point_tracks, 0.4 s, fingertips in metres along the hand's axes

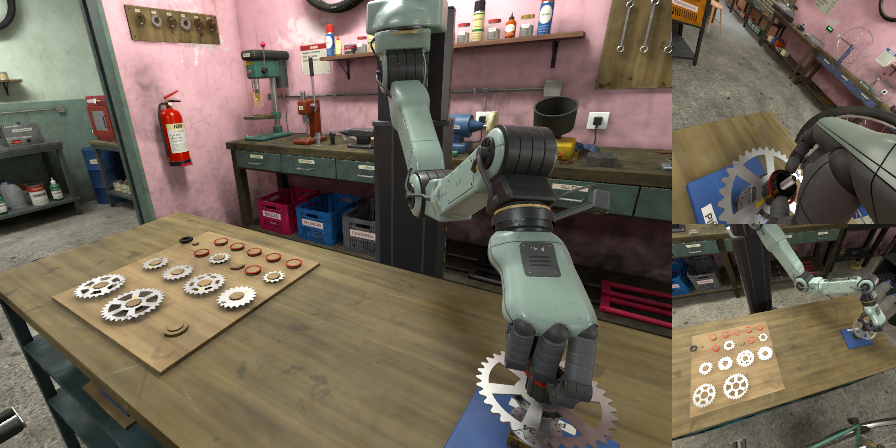R 234 174 412, 6 93 35, -17 36 -92, 21, tips 22 29 129, 23 83 131, 8 54 76, -13 52 68. Base. Camera 450, -5 -93 -37
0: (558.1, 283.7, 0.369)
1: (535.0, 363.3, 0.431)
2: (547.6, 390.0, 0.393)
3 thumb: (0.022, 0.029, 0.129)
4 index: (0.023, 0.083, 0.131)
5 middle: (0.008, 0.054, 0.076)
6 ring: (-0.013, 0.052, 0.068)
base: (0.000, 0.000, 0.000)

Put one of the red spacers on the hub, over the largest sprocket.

0: (556.0, 294.7, 0.374)
1: (535.6, 376.7, 0.428)
2: (543.3, 393.7, 0.405)
3 thumb: (0.021, 0.032, 0.127)
4 index: (0.024, 0.076, 0.128)
